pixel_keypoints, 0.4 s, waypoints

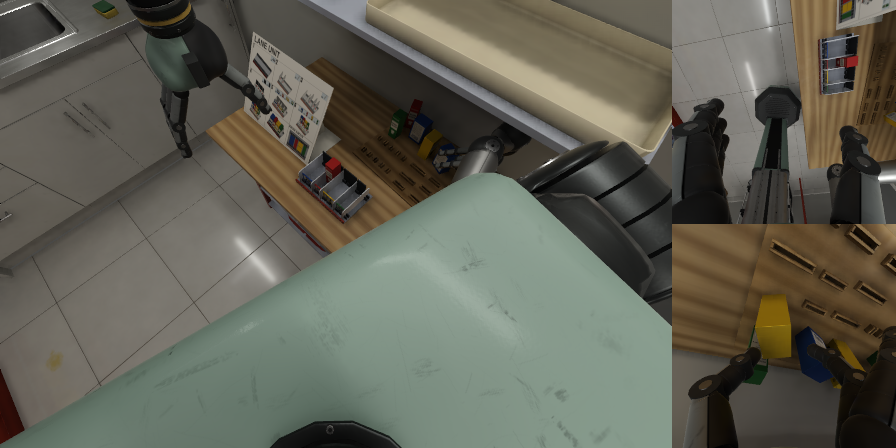R 436 -178 828, 6 15 99, -94 -33 10, 53, tips 0 -36 145, 23 102 129, 0 34 147, -23 102 129. L -190 -172 422, 0 41 91, 86 -47 21, 126, tips 0 76 145, 23 -74 147, 0 -74 147, -23 -74 147. Base. Head -31 66. Camera 820, 0 -40 -91

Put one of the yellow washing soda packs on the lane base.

R652396505645425503620413504t500501500i500499501m500500500r500500500 L347236499 B500500500
